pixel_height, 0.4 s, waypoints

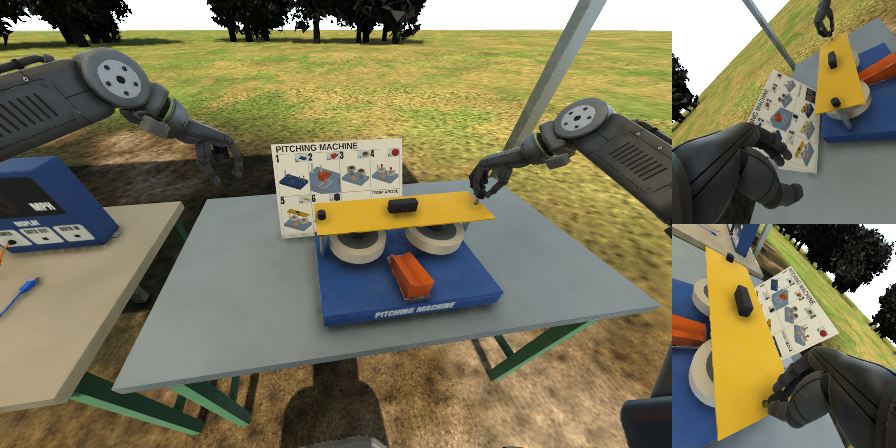R 360 306 468, 0 100 0, -74 0 67, 12, tips 13 25 104, 19 48 106, 3 52 106, -10 42 102, -23 44 92. L -228 231 416, 0 100 0, -67 0 -74, 30, tips 13 -18 105, 20 -61 106, 5 -61 105, -8 -34 55, -18 -33 50. Base. Camera 539, 0 66 75, 100 0 0

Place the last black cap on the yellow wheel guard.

R479192228500500502488t502514495i498490496m500496498l500499500 L225174308500500500501t500501500i501500500m500500501r500500500l500500500 B500500500
